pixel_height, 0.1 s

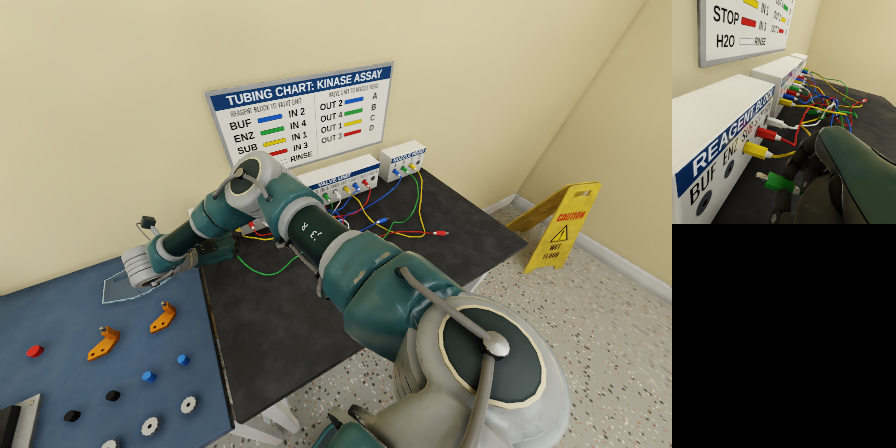R -300 555 445, 0 86 51, 86 -26 44, 1, tips 17 36 106, 19 57 107, 6 45 63, -11 43 55, -22 42 51. Base. Head -49 46. Camera 595, 0 72 69, 100 0 0

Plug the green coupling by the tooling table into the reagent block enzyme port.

R229243034500500500499t503519488i504483489m500500499r500500500l501500500 B500500500 E500500
